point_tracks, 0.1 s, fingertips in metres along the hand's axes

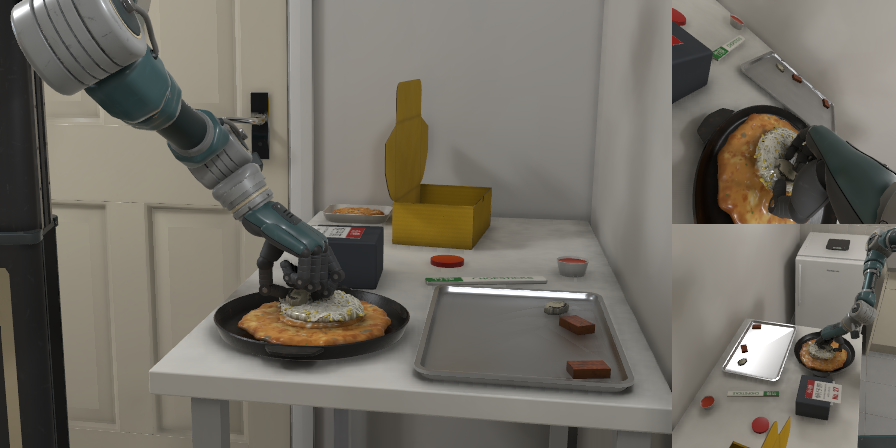R -48 103 1155, 0 98 20, 98 4 -19, 17, tips 17 24 107, 17 69 108, 7 43 74, -10 41 66, -22 39 59. Base. Camera 369, 0 -98 -20
0: (297.8, 211.6, 1.131)
1: (284.3, 300.5, 1.158)
2: (311.9, 302.2, 1.151)
3 thumb: (0.017, 0.024, 0.107)
4 index: (0.017, 0.069, 0.108)
5 middle: (0.007, 0.043, 0.074)
6 ring: (-0.010, 0.041, 0.066)
7 little: (-0.022, 0.039, 0.059)
base: (0.000, 0.000, 0.000)

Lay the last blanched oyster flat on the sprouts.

0: (297.8, 209.6, 1.130)
1: (283.8, 298.6, 1.158)
2: (312.3, 300.3, 1.151)
3 thumb: (0.017, 0.023, 0.106)
4 index: (0.017, 0.070, 0.108)
7 little: (-0.021, 0.039, 0.060)
